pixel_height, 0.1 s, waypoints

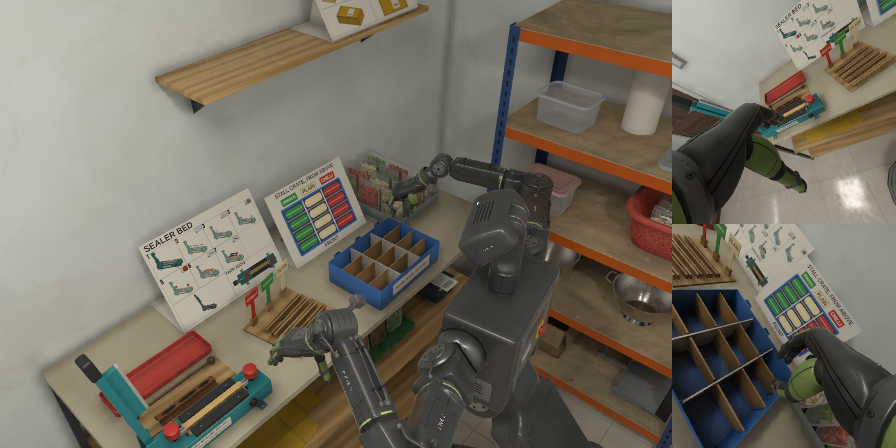R 176 1177 1625, -8 100 2, -97 -8 21, 33, tips 15 23 124, 24 71 125, 7 71 125, -10 40 66, -21 39 59. L -104 1018 853, 0 100 1, 82 0 -57, 96, tips 15 12 123, 21 -106 124, 4 -106 125, -13 -107 122, -28 -104 102. Base. Camera 1361, -2 60 80, 100 4 0

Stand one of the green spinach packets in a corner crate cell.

R400212183499500500501t500500500i500501500m500501500r500500499l499501499 L304364343500500500500 B500485504
